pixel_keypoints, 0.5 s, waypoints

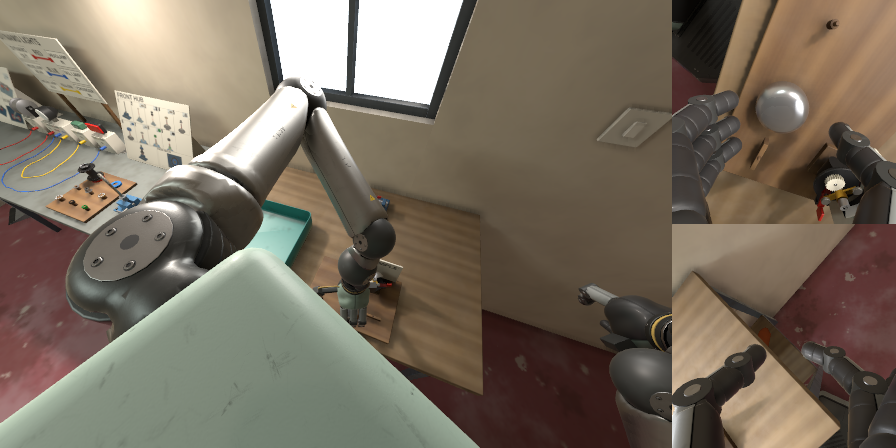R 499 170 426, 38 16 91, 45 83 -34, 30, tips 0 -25 145, 23 103 129, 0 23 147, -23 98 133. L 41 222 626, 0 60 80, -2 -80 60, 77, tips 0 49 145, 23 -46 147, 0 -46 147, -23 -46 147. Base. Head 42 52. Camera 697, 0 -61 -79

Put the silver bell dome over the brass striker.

R816657501750615498769649503t500501500i500500500m500499500r500504496 L516595509513596503515643512t500497500i500503500m500503500r500503500 B500501500 E499500
